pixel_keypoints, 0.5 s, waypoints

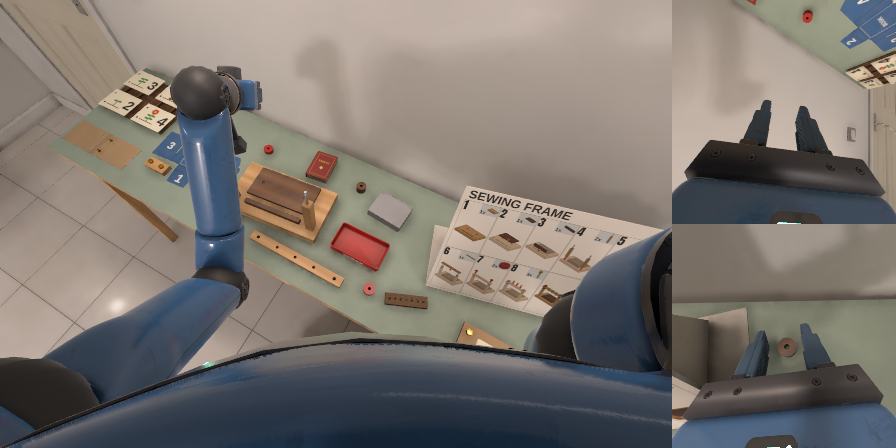R 737 178 777, 22 -29 93, 95 27 -14, 46. L -187 -272 658, 4 -38 92, -100 -5 2, 36. Base. Camera 828, 0 -46 -89

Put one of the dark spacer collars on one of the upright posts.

R815651543 L391306500 B500500500
